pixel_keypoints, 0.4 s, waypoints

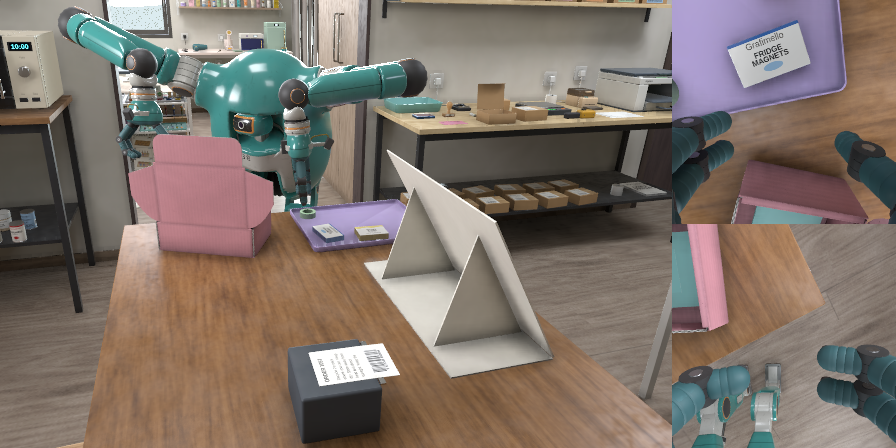R -483 -166 1361, -4 97 24, -99 -7 13, 42, tips 0 -30 129, 12 29 131, -12 29 130. L -79 -74 1295, 7 94 33, 6 33 -94, 73, tips 0 45 146, 12 -45 147, -12 -44 147. Base. Camera 545, 2 -93 -38

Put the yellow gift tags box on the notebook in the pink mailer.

R309331500324403500299401500t500499500i500500500m500500500 L523386509536465515525446516t500501500i500499500m500499500 B500500500
